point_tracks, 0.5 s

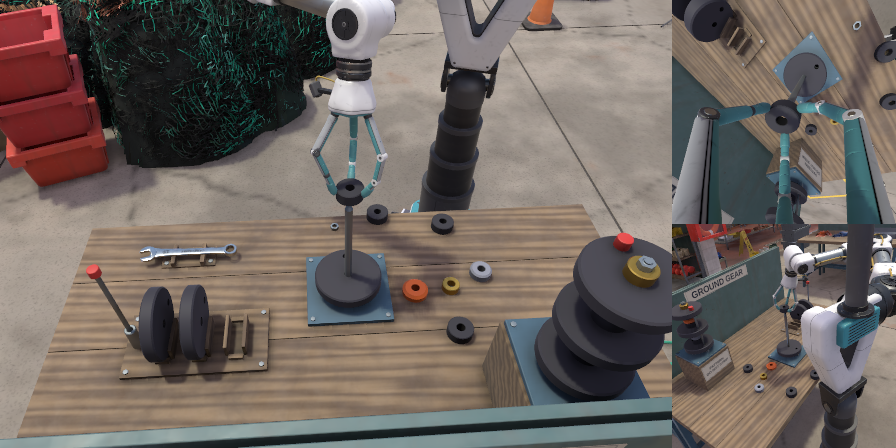R 24 -69 959, -3 88 48, 92 -17 36, 48, tips 0 -30 198, 24 15 199, -28 18 199. Base. Camera 971, -1 -68 -73
0: (350.6, 124.0, 0.901)
1: (331.3, 188.7, 0.946)
2: (364.2, 183.5, 0.971)
3: (0.000, -0.030, 0.198)
4: (0.024, 0.015, 0.199)
5: (-0.028, 0.018, 0.199)
base: (0.000, 0.000, 0.000)

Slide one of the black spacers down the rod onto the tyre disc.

0: (349.6, 145.9, 0.937)
1: (334.5, 206.7, 0.985)
2: (359.5, 202.4, 1.004)
3: (0.000, -0.016, 0.195)
4: (0.002, 0.006, 0.192)
5: (-0.003, 0.005, 0.191)
